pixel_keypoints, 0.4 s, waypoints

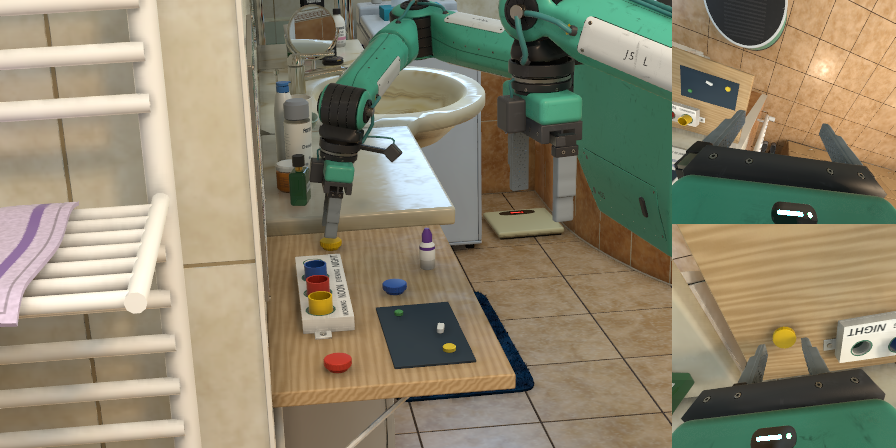R -11 2 1886, -12 94 31, 8 32 -94, 51. L 227 -33 1225, 5 94 33, 23 31 -92, 110. Camera 661, -5 -94 -33

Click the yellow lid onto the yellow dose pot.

R501416502 L702296500
